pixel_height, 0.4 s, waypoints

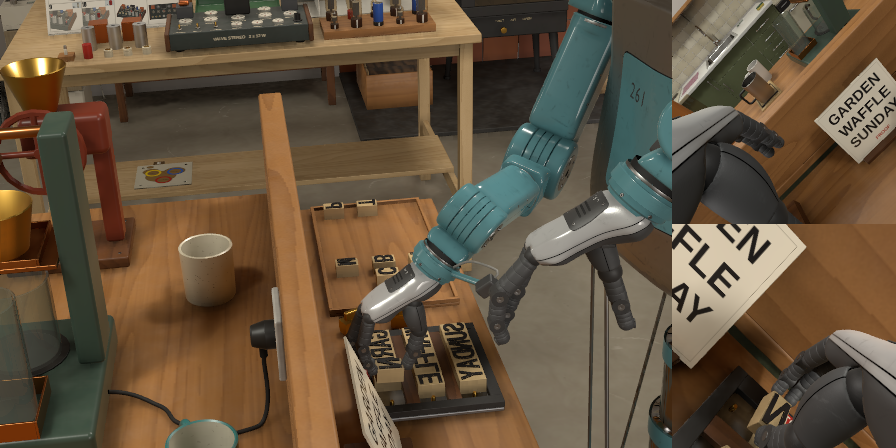R 30 792 1186, -5 100 0, -99 -5 -14, 31, tips 15 24 125, 21 69 125, 4 70 125. L 187 541 866, 0 100 0, 100 0 2, 96, tips 15 12 123, 21 -106 124, 4 -106 125. Base. Camera 853, -2 44 90, 100 5 0

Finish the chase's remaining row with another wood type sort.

R388367057500505502486t502517496i499490498m501495499 L562320312 B500500500
